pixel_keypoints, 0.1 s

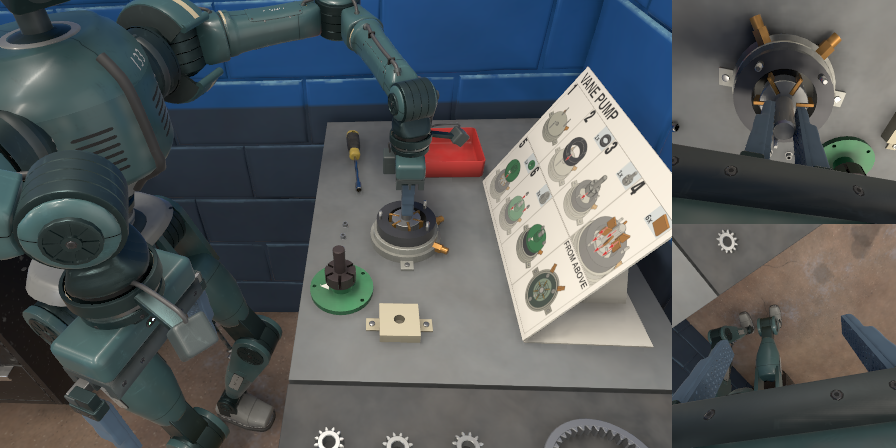R -157 147 441, 6 75 66, -37 63 -69, 110. L 132 -36 866, 6 76 65, -9 65 -75, 19. Base. Camera 636, -6 -75 -66

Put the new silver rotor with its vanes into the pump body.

R288608500 L572387502570475510569466493 B500500500
